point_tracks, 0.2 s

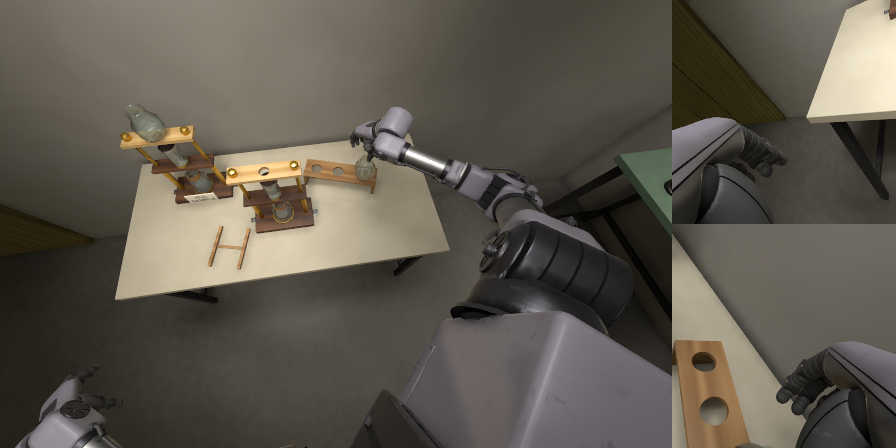R 93 -260 856, 1 40 92, -54 -77 34, 68, tips 14 5 124, 24 88 125, 5 88 125, -14 88 122, -36 87 110. L -600 422 621, 0 39 92, 81 55 -23, 96, tips 15 12 123, 26 -105 124, 5 -106 125, -16 -106 122, -40 -102 103. Base. Camera 932, 0 -39 -92
0: (364.7, 123.7, 0.747)
1: (368.4, 158.3, 0.842)
2: (354.2, 141.9, 0.871)
3: (0.014, 0.005, 0.124)
4: (0.024, 0.088, 0.125)
5: (0.005, 0.088, 0.125)
6: (-0.014, 0.088, 0.122)
7: (-0.036, 0.087, 0.110)
10: (52.6, 399.4, 0.511)
11: (116.1, 402.4, 0.608)
12: (90.1, 370.8, 0.635)
13: (0.015, 0.012, 0.123)
14: (0.026, -0.105, 0.124)
15: (0.005, -0.106, 0.125)
16: (-0.016, -0.106, 0.122)
17: (-0.040, -0.102, 0.103)
base: (0.000, 0.000, 0.000)

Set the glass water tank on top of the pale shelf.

0: (370.5, 126.2, 0.778)
1: (373.9, 158.7, 0.874)
2: (358.5, 143.6, 0.902)
3: (0.015, 0.006, 0.124)
4: (0.024, 0.089, 0.125)
6: (-0.014, 0.089, 0.122)
10: (52.5, 399.4, 0.511)
11: (116.0, 402.5, 0.607)
12: (90.0, 370.9, 0.635)
